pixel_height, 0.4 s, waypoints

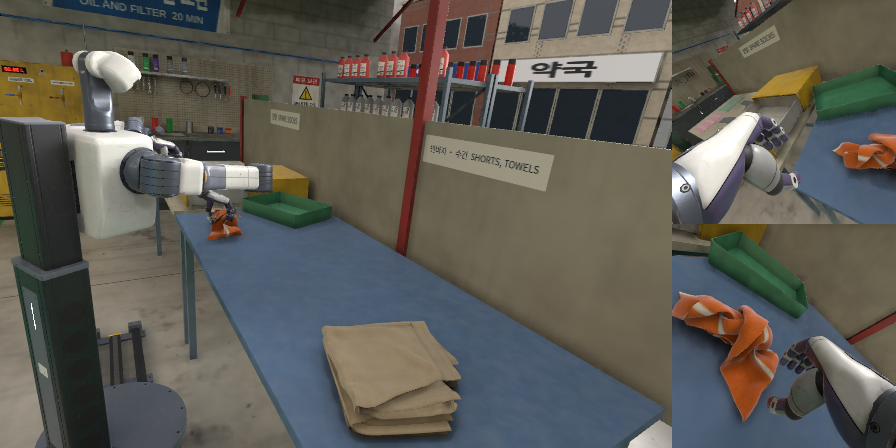R -433 495 1500, 8 99 7, 77 -11 63, 52, tips 15 13 124, 21 80 125, 4 81 125, -13 81 122, -28 83 109. L -671 319 1661, 31 93 17, -26 26 -93, 50, tips 15 -14 124, 21 -79 125, 4 -79 126, -13 -80 121, -28 -82 109. Base. Camera 580, 2 30 95, 100 -8 0

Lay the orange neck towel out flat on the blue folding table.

R212230032500500500501t500500500i500500500m500500500r500500500l500500500 L174164262500500500501t500500500i500500501m500500500r500500500l500500500 B500500500
